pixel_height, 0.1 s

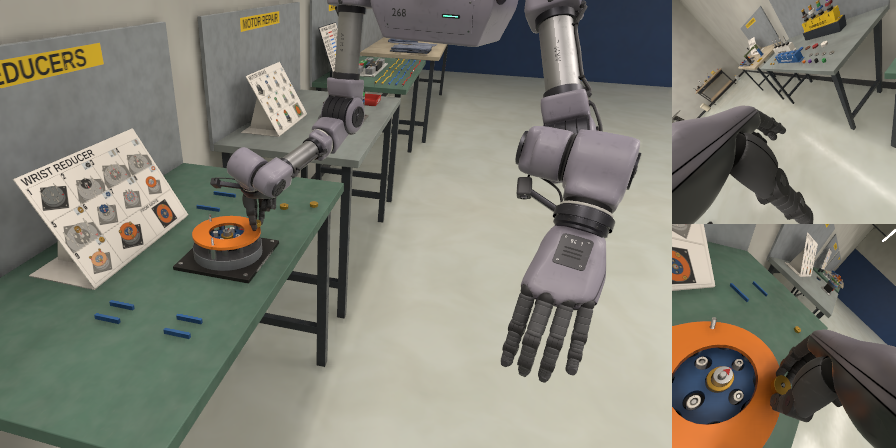R -198 596 1151, 0 100 0, 8 0 100, 21, tips 14 28 124, 22 65 125, 5 64 126, -12 42 57, -28 40 51. L 251 392 474, 0 100 0, 57 0 82, 96, tips 15 12 123, 26 -105 124, 5 -106 125, -16 -106 122, -40 -102 103. Base. Camera 692, 1 46 89, 100 -3 0

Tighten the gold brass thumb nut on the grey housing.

R254221096500490500501t500500500i500499499m500500500r500500499l500499500 L530333300 B500500500
